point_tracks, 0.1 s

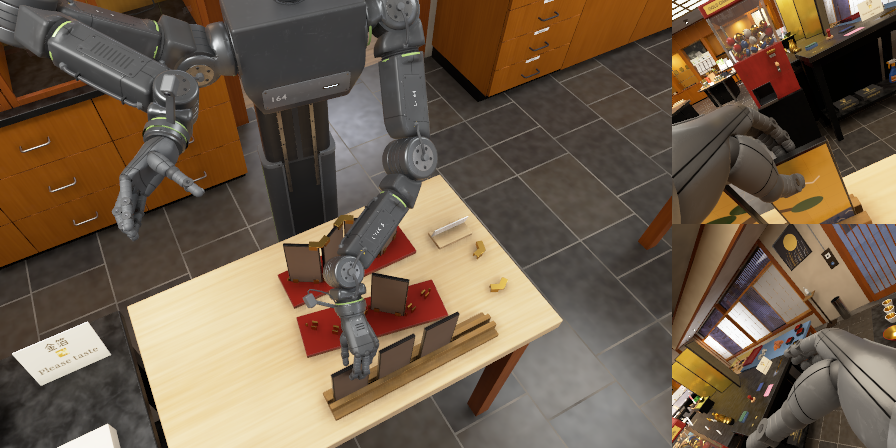R -229 -21 702, 55 73 -41, -84 49 -25, 81, tips 13 -10 103, 18 89 104, 3 90 105, -11 90 102, -24 88 86. L 31 298 1095, -12 84 52, -49 -51 71, 24, tips 13 -21 104, 20 -58 105, 5 -58 106, -9 -34 56, -18 -33 50. Base. Camera 2011, -4 -59 -80
0: (127.3, 147.0, 0.752)
1: (196.4, 189.5, 0.715)
2: (126.7, 225.8, 0.689)
3: (0.013, -0.010, 0.103)
4: (0.018, 0.089, 0.104)
5: (0.003, 0.090, 0.105)
6: (-0.011, 0.090, 0.102)
7: (-0.024, 0.088, 0.086)
10: (358.2, 323.7, 1.033)
11: (344.4, 359.4, 1.111)
12: (355.4, 374.4, 1.080)
13: (0.013, -0.021, 0.104)
14: (0.020, -0.058, 0.105)
15: (0.005, -0.058, 0.106)
16: (-0.009, -0.034, 0.056)
17: (-0.018, -0.033, 0.050)
base: (0.000, 0.000, 0.000)

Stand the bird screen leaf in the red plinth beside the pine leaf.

0: (127.3, 146.9, 0.752)
1: (196.4, 189.4, 0.715)
2: (126.7, 225.7, 0.689)
10: (358.4, 323.6, 1.033)
11: (344.7, 359.3, 1.112)
12: (355.6, 374.3, 1.080)
13: (0.013, -0.022, 0.104)
14: (0.020, -0.056, 0.105)
15: (0.005, -0.056, 0.105)
16: (-0.009, -0.033, 0.056)
17: (-0.018, -0.033, 0.049)
